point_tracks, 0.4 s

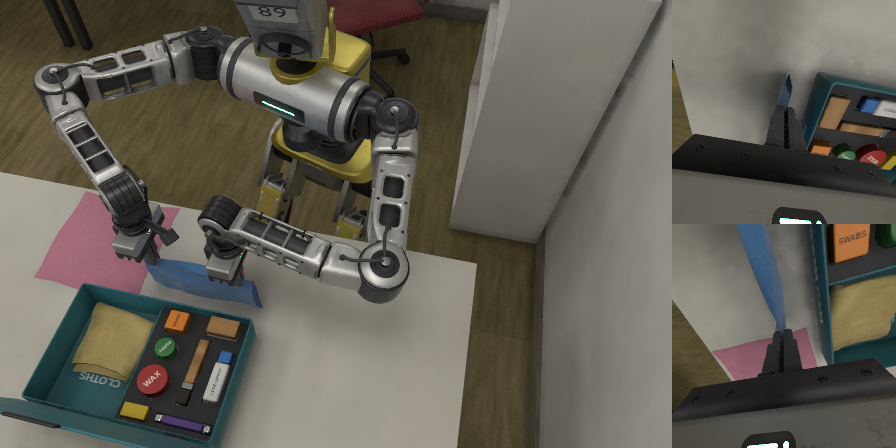R -377 69 1182, 0 58 81, -26 79 -56, 2. L -198 110 1153, 0 58 81, -27 78 -56, 3. Base. Camera 1132, 0 -57 -82
0: (134.7, 222.6, 1.084)
1: (153.6, 252.2, 1.188)
2: (148.8, 261.1, 1.176)
10: (227.3, 244.8, 1.056)
11: (234.3, 282.5, 1.147)
12: (238.4, 272.9, 1.160)
base: (0.000, 0.000, 0.000)

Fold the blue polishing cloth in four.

0: (143.2, 218.4, 1.115)
1: (160.6, 248.7, 1.218)
2: (156.1, 257.0, 1.205)
10: (234.0, 239.6, 1.086)
11: (240.0, 276.9, 1.177)
12: (243.5, 268.9, 1.189)
